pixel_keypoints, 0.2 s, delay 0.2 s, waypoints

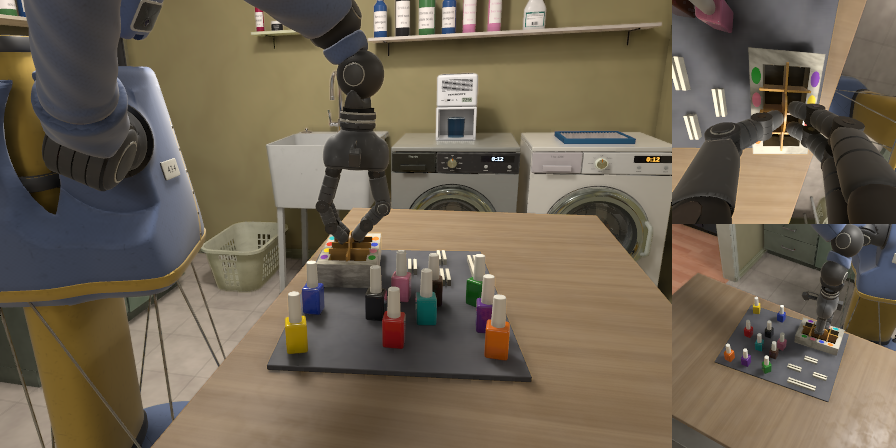R 28 11 884, -4 96 29, -99 -8 11, 5, tips 0 -12 176, 15 15 178, -15 15 179. Base. Camera 348, -3 -96 -29

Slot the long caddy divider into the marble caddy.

R519408499529510499501507502t500482502i500507500m500508500 B500501500
